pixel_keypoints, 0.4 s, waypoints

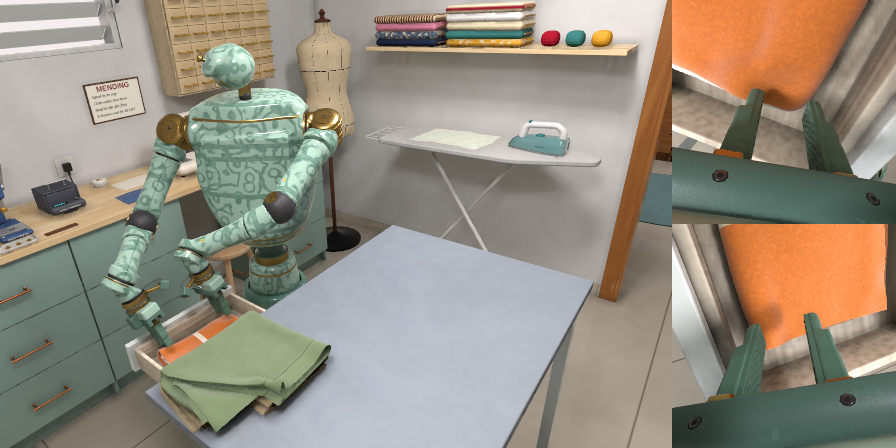R -473 322 1273, 43 85 32, 70 -9 -71, 34. L -344 261 1401, 34 85 40, -74 -1 67, 34. Base. Camera 1598, -5 -90 -43

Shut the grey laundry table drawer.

R301597476321648482329652482 L369556473380603479391607479 B500500500
